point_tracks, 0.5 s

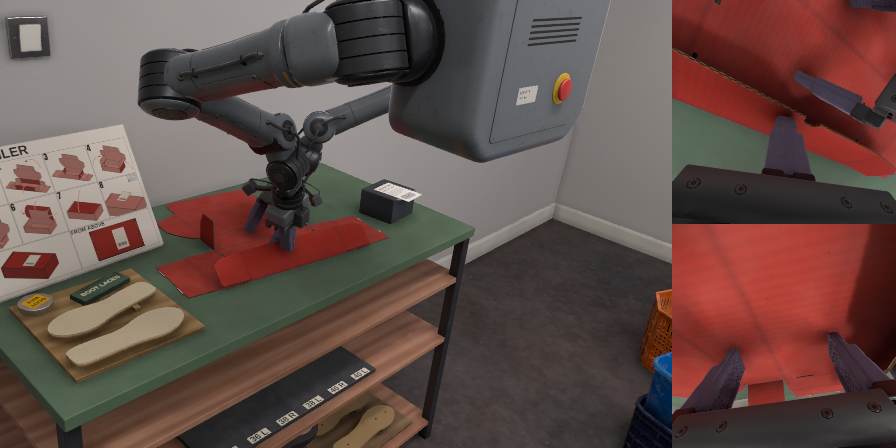R -173 27 1530, -47 88 6, 63 38 -68, 93. L -108 44 1437, -6 75 66, 51 -55 66, 0. Base. Camera 707, 9 -90 -42
0: (285.3, 189.5, 1.523)
1: (248.4, 225.2, 1.568)
2: (274.8, 244.2, 1.491)
10: (286.7, 201.0, 1.358)
11: (288.8, 240.2, 1.444)
12: (283.8, 245.4, 1.431)
base: (0.000, 0.000, 0.000)

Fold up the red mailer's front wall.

0: (286.6, 194.7, 1.523)
1: (250.0, 230.5, 1.570)
2: (276.9, 249.8, 1.492)
10: (296.9, 199.0, 1.330)
11: (295.7, 239.9, 1.414)
12: (290.8, 244.9, 1.400)
